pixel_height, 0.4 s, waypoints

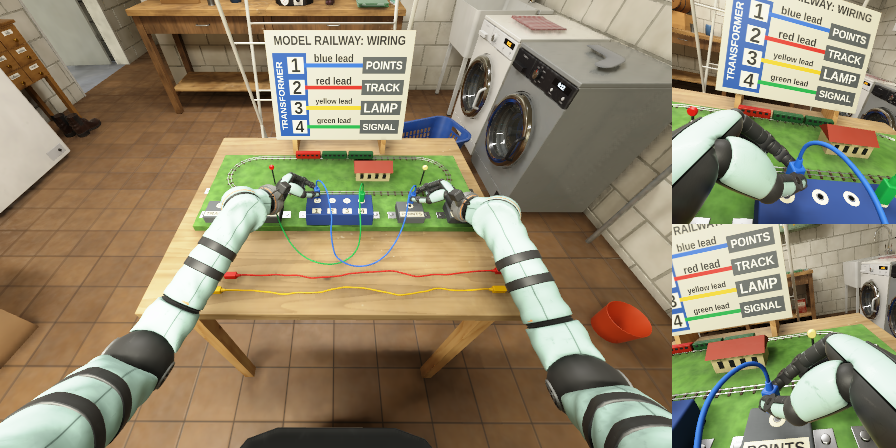R 201 468 504, -77 55 32, 34 -6 94, 2, tips 16 28 105, 15 48 106, 6 38 53. L -53 450 506, 82 51 25, 26 6 -96, 3, tips 13 -27 105, 13 -49 105, 6 -38 54. Base. Head 0 40. Camera 549, 0 75 66, 100 0 0

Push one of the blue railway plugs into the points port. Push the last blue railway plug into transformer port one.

R414197074499500498498t502514496i501486494m500500500 L313191091499500499497t501493498i501506499m500500500 B500500500
